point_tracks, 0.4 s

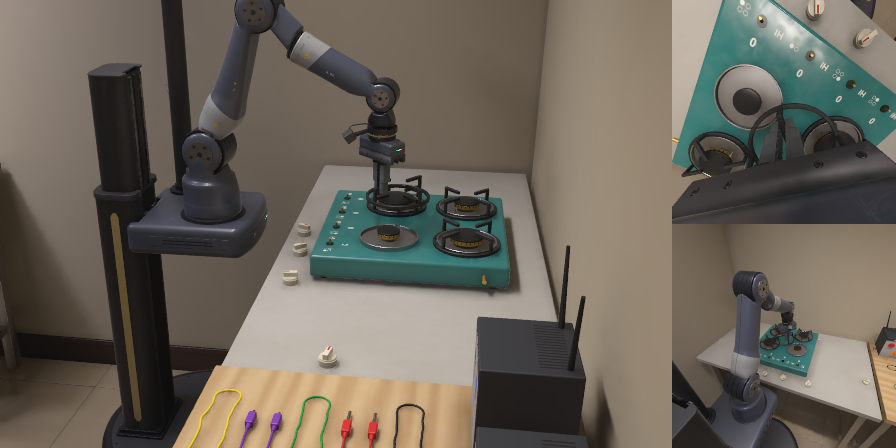R 107 -87 1882, 0 92 39, -64 -30 71, 8. Base. Camera 1650, 0 -92 -38
0: (381.2, 137.8, 1.835)
1: (384.2, 188.1, 1.872)
2: (376.3, 185.0, 1.891)
base: (0.000, 0.000, 0.000)

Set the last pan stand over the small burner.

0: (373.0, 152.5, 1.755)
1: (375.0, 204.3, 1.794)
2: (369.4, 201.8, 1.809)
